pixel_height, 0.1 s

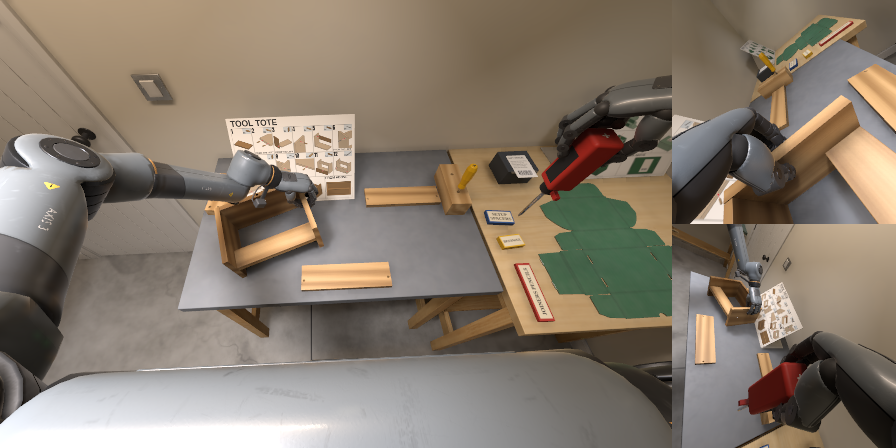R 404 289 316, 3 100 2, -76 1 65, 36, tips 9 20 122, 26 72 124, 6 73 124, -14 43 57. L -99 642 480, 10 99 5, -95 11 -30, 9, tips 17 -36 123, 25 -62 124, 6 -62 124, -14 -61 121. Base. Head -2 58. Camera 782, 0 85 53, 100 0 0

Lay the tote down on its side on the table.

R585153494500500500485t509542485i498477493m500478491r500500500 L306204129499500506491t506461477i498522490m500509496r501505498 B500500500
